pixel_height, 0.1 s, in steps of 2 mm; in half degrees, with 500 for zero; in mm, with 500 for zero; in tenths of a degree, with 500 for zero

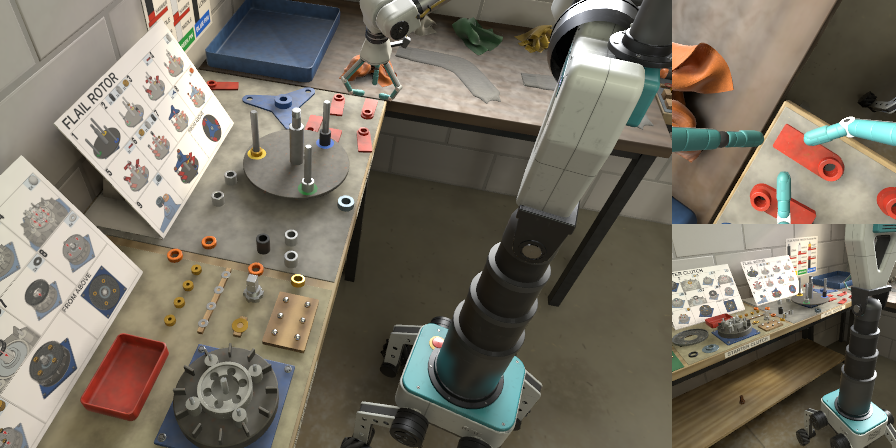R 145 804 1247, 5 98 18, -21 19 -96, 47, tips 0 -30 167, 26 15 167, -26 15 167. Base. Camera 1624, 4 73 68, 100 -5 0

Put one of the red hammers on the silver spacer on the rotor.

R371098408500500500501t500500500i500500500m500500500 B500500500
